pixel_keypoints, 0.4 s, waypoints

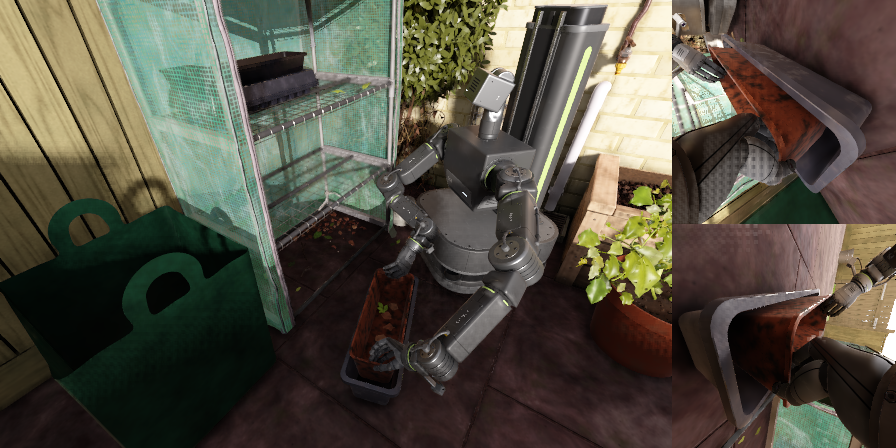R 190 174 1141, -68 47 57, -16 66 -73, 0, tips 13 35 104, 17 47 105, 4 44 105, -10 39 101, -23 43 92. L 109 377 855, -77 56 30, -14 31 -94, 4, tips 13 -33 103, 18 -51 105, 3 -48 105, -10 -43 102, -23 -46 92. Camera 962, -4 -82 -57

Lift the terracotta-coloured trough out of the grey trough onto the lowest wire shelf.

R580551499552568500552575500t498514494i499492497m500495497r500500499l500501500 L577678502540713504540706495t500486494i499509497m500508496r500502499l500499500
